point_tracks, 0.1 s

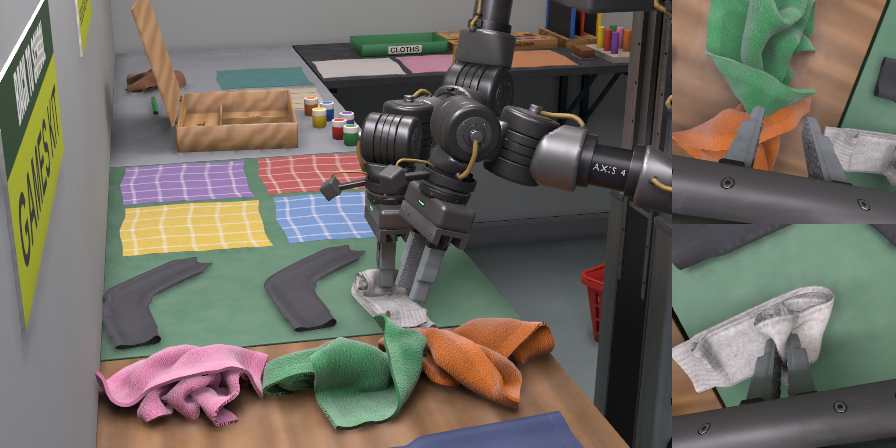R 72 77 1531, -3 94 34, -17 -34 93, 8. L 96 77 1306, -29 93 24, -30 -33 90, 37. Base. Camera 1437, -1 -94 -34
0: (387.5, 198.0, 1.491)
1: (385.9, 278.7, 1.518)
2: (381.9, 271.4, 1.545)
10: (441.3, 195.5, 1.277)
11: (403.2, 275.8, 1.332)
12: (420.0, 293.1, 1.281)
base: (0.000, 0.000, 0.000)

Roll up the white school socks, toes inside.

0: (387.2, 187.9, 1.494)
1: (384.2, 268.1, 1.523)
2: (381.6, 261.8, 1.546)
10: (441.2, 195.5, 1.277)
11: (403.2, 275.8, 1.332)
12: (420.0, 293.1, 1.281)
base: (0.000, 0.000, -0.001)
